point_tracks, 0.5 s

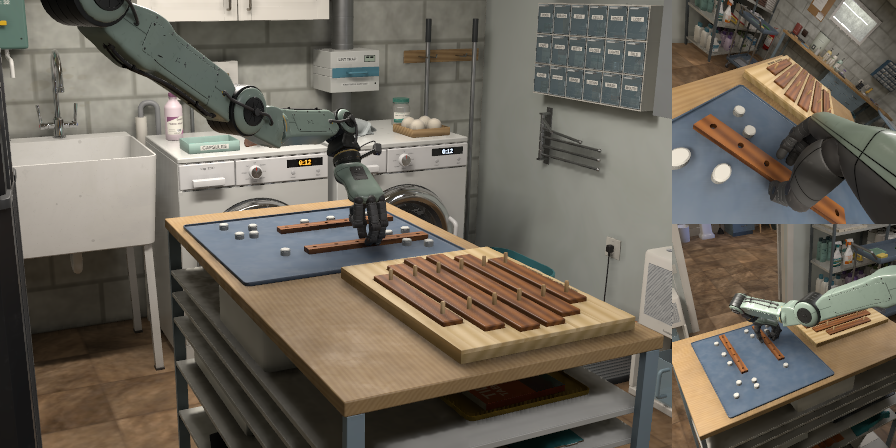R 72 24 1937, 0 96 27, 40 25 -88, 36, tips 20 30 148, 31 84 149, 8 85 149, -13 48 79. Base. Camera 568, 0 -96 -27
0: (367.1, 182.2, 1.905)
1: (361.4, 230.7, 1.962)
2: (371.9, 236.9, 1.913)
3: (0.020, 0.030, 0.148)
4: (0.031, 0.084, 0.149)
5: (0.008, 0.085, 0.149)
6: (-0.013, 0.048, 0.079)
base: (0.000, 0.000, 0.000)

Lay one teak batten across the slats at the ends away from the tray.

0: (367.2, 185.3, 1.907)
1: (361.1, 233.4, 1.965)
2: (372.3, 240.2, 1.913)
3: (0.020, 0.027, 0.148)
4: (0.031, 0.085, 0.150)
5: (0.008, 0.084, 0.150)
6: (-0.013, 0.048, 0.080)
